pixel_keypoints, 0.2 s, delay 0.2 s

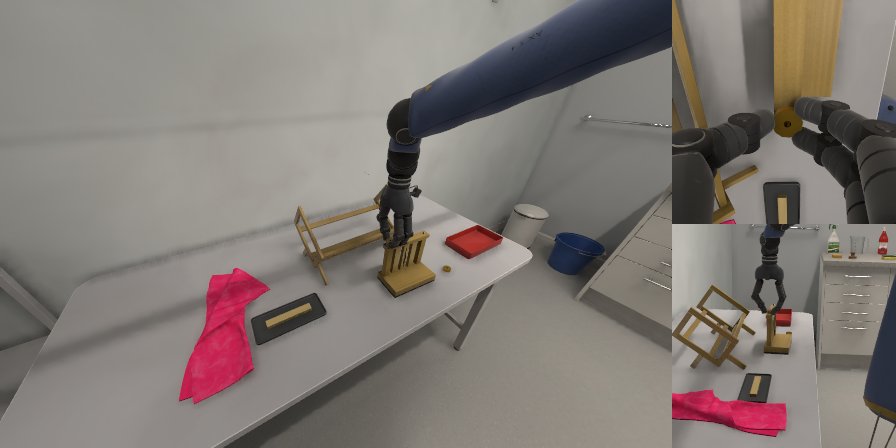R 170 45 702, 1 84 54, 39 49 -78, 15, tips 0 -19 177, 15 18 178, -15 19 178. Base. Camera 596, 0 -84 -54

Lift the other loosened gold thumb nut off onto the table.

R558469496550519481556521512t500509497i500495498m500495498 B500500500
